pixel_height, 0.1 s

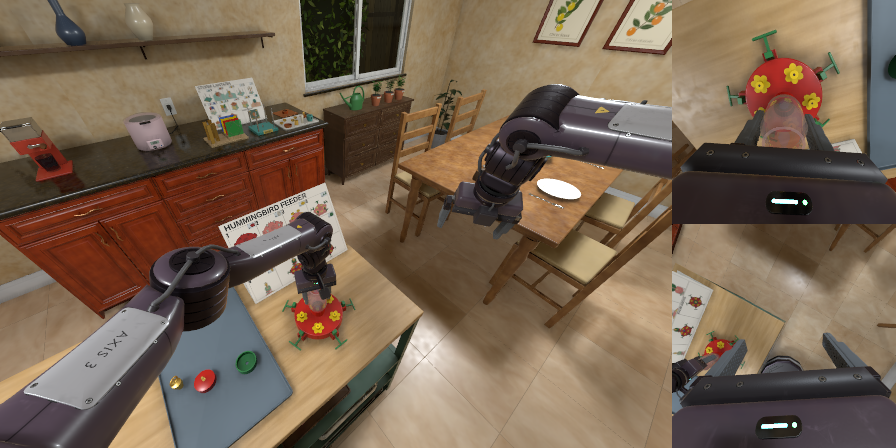R 304 392 431, 9 96 28, 95 1 -32, 110. L -59 686 435, 0 100 1, -96 0 -27, 57. Base. Camera 805, 0 66 75, 100 0 0

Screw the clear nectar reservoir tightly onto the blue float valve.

R467226413500500500500 L316297116500500500497 B500500500
